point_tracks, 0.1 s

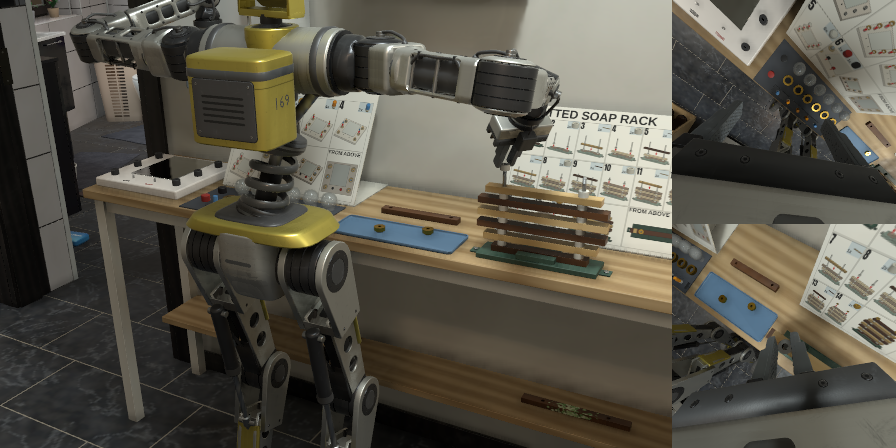R 344 -131 1574, -12 59 80, 96 -13 23, 19. L -305 -352 1924, 3 93 36, 100 -2 -3, 110. Base. Camera 670, -4 -93 -36
0: (522.4, 117.9, 1.478)
1: (495.2, 159.9, 1.570)
2: (512.7, 157.8, 1.579)
10: (207.9, 31.9, 1.881)
11: (238.4, 80.4, 1.922)
12: (186.5, 82.0, 1.926)
base: (0.000, 0.000, 0.000)

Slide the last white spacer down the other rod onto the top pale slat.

0: (522.2, 120.9, 1.480)
1: (496.0, 162.6, 1.572)
2: (511.7, 160.7, 1.581)
10: (207.9, 31.9, 1.881)
11: (238.4, 80.4, 1.922)
12: (186.4, 82.0, 1.926)
